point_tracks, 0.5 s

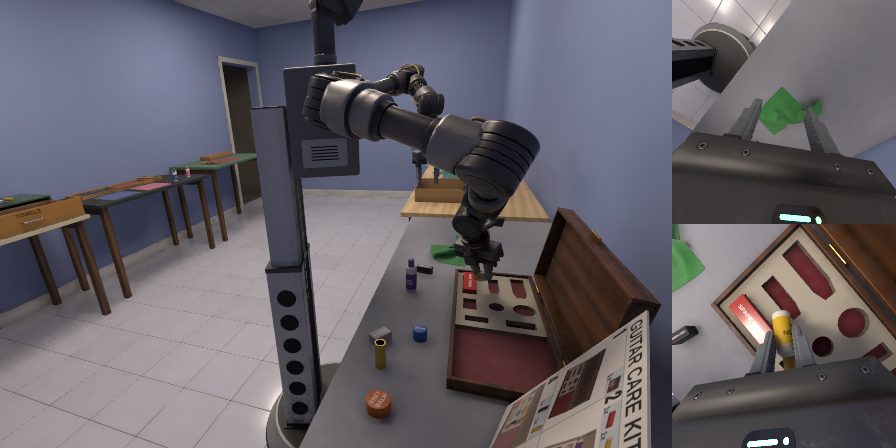R 409 138 957, 38 74 56, 66 20 -72, 23. L 359 -166 1349, 7 95 32, 98 -13 18, 59. Base. Camera 546, -6 -95 -32
0: (475.5, 242.2, 0.890)
1: (474.6, 270.4, 0.972)
2: (489.8, 275.2, 0.941)
10: (427.2, 149.6, 1.311)
11: (436.0, 179.5, 1.356)
12: (417.2, 181.7, 1.342)
base: (0.000, 0.000, 0.000)

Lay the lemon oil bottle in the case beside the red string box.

0: (497.9, 258.0, 0.906)
1: (489.5, 273.2, 1.010)
2: (497.0, 274.0, 1.003)
